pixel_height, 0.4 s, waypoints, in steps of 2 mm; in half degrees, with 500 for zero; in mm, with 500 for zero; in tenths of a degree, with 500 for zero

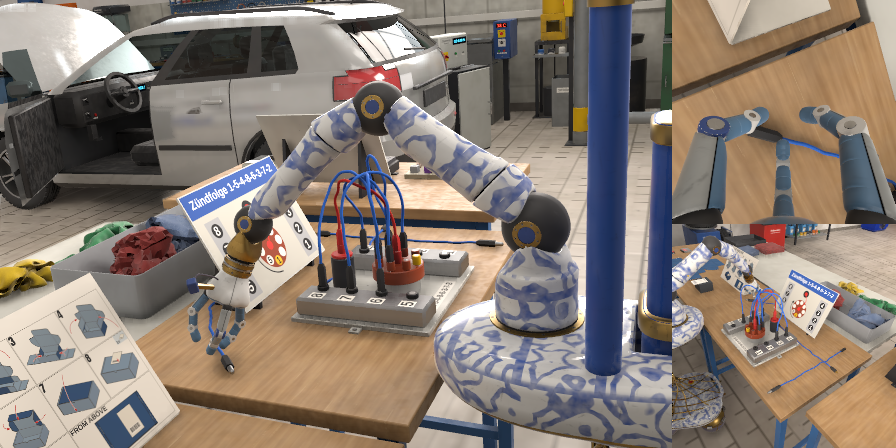R -304 620 1286, -44 89 -12, -24 1 97, 43, tips 0 -29 147, 25 14 147, -28 14 147. Base. Camera 1496, -3 30 95, 100 9 0

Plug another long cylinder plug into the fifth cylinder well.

R212339438492560469499t500500500i500500500m502500500 B500500500
